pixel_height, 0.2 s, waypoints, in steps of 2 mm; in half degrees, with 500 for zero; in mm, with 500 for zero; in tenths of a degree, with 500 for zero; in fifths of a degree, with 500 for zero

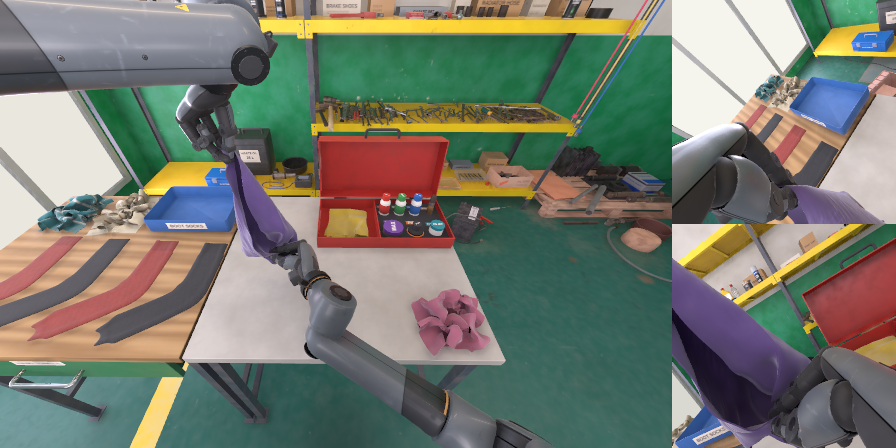R -147 464 401, -88 34 33, 32 -10 94, 0, tips 17 44 123, 24 52 125, 6 42 122, -14 43 56. L -205 219 437, 11 99 -4, 92 -12 -37, 0, tips 19 -45 123, 24 -55 126, 6 -40 120, -14 -43 57. Base. Head 0 42. Camera 1462, 0 67 74, 100 0 0

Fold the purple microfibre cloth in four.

R279253501500496492500t505533482i498477489m500489492r500500500 L222155621499499497500t503468482i498525488m500509494r500500500 B500500500 E499500
